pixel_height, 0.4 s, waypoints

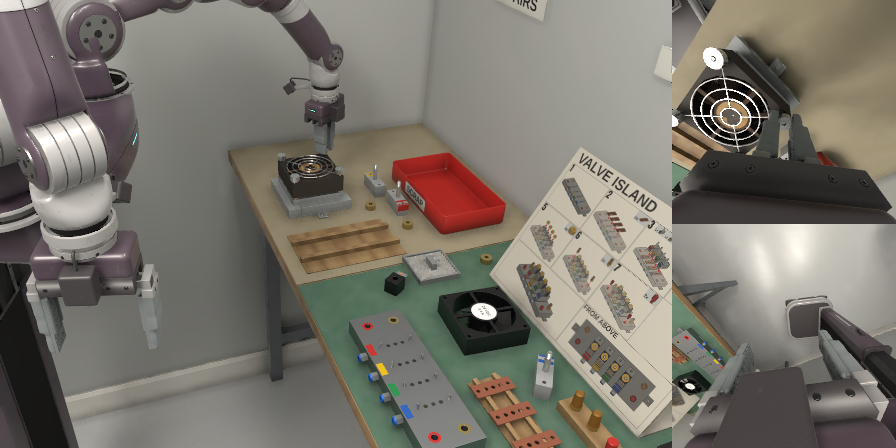R -241 500 534, 0 100 0, -100 0 -7, 94. L -12 697 1401, 0 100 0, 55 0 83, 18. Base. Camera 799, 1 55 84, 100 -2 0

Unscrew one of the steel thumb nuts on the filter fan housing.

R104334300500500500500 L323145103500391500482 B500499500
